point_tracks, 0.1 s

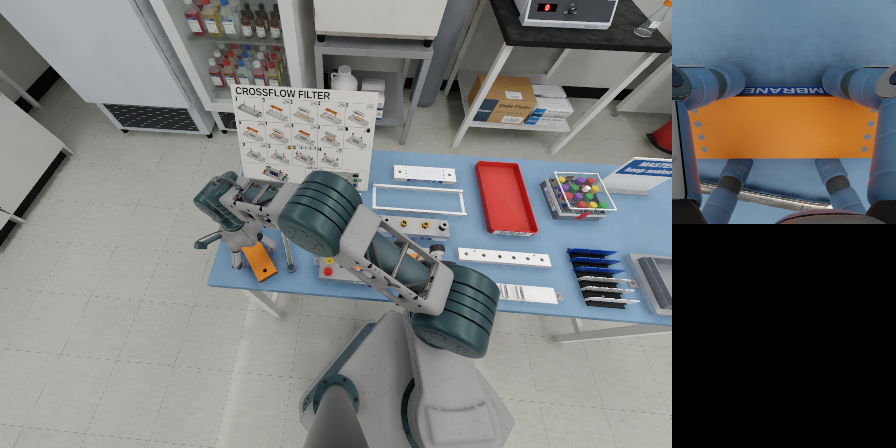R -248 69 784, -1 47 88, 21 -86 46, 84, tips 0 -51 157, 51 0 157, 0 52 157, -52 0 157. Base. Head 43 62. Camera 744, 0 -47 -89
0: (238.4, 228.0, 0.678)
1: (244.8, 262.7, 0.760)
2: (257.3, 230.8, 0.808)
3: (0.000, -0.051, 0.157)
4: (0.051, 0.000, 0.157)
5: (0.000, 0.052, 0.157)
6: (-0.052, 0.000, 0.157)
base: (0.000, 0.000, 0.000)
head: (0.758, 1.087)

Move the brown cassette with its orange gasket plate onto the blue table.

0: (238.6, 228.1, 0.679)
1: (244.1, 264.8, 0.758)
2: (258.2, 229.0, 0.812)
3: (0.000, -0.058, 0.157)
4: (0.059, 0.000, 0.157)
5: (0.000, 0.059, 0.157)
6: (-0.059, 0.000, 0.157)
